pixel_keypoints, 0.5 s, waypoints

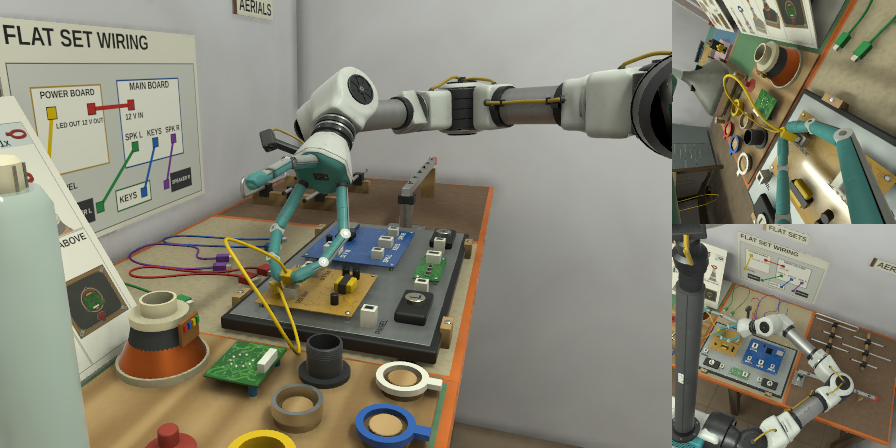R -57 54 632, -24 81 -53, 22 58 79, 94, tips 0 -138 177, 10 4 201, -10 4 200. Base. Camera 1042, 1 -96 -29

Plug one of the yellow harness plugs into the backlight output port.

R471425454435555503469577519t500500500i482498494m518499494 B500500500
